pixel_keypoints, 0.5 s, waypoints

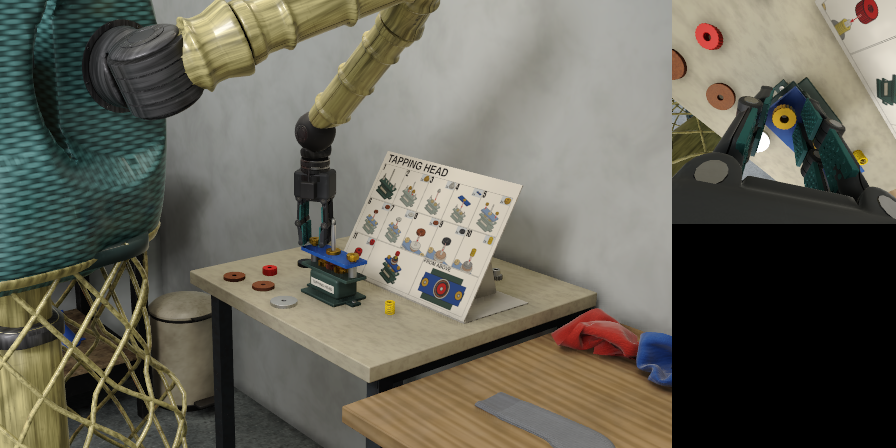R -46 25 2027, -1 96 28, 94 10 -32, 34. Base. Camera 708, 1 -96 -28

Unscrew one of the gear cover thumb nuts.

R478436500476511508481521492 B500500500
